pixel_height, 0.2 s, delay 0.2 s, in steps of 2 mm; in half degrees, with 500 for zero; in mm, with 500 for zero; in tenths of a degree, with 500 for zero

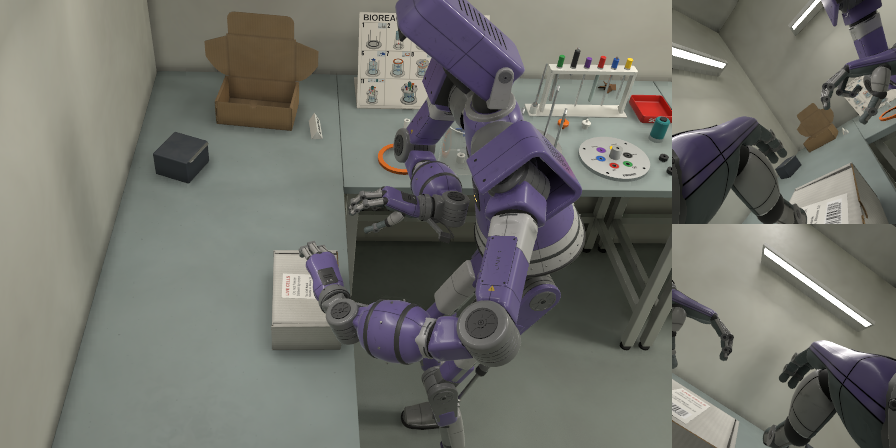R 111 1160 1302, -85 53 -6, -53 -85 -3, 60, tips 15 10 125, 23 84 125, 6 84 125, -10 40 66. L 12 1176 1145, -24 72 65, 24 69 -68, 68, tips 15 -5 125, 21 -88 126, 4 -88 126, -12 -88 122. Base. Camera 2137, 3 67 74, 100 -4 0

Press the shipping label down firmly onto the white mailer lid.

R361218489500500500501t500500500i500500500m500500500r500501499 L341283492500500500502t500501500i500499500m500499500r500499500 B500500500
